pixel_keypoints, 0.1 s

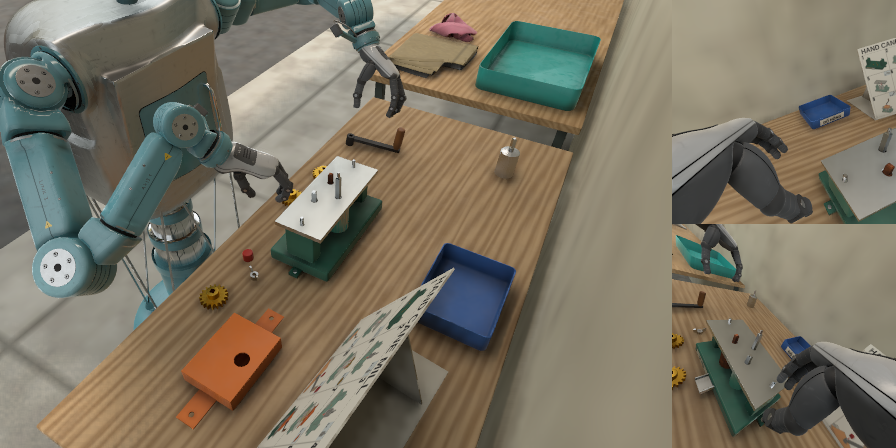R -138 -62 915, 5 56 83, 100 2 -7, 39, tips 15 19 124, 22 74 125, 4 74 125. L 90 -275 1107, -22 91 36, -90 -33 28, 68, tips 15 -5 124, 21 -88 126, 4 -88 125. Base. Camera 797, 1 -72 -69

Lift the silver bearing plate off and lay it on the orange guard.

R418393498414453500447456498t500497500i499503500m500502500 L549252502521324501552337503t500497500i500501500m500502500 B500500500
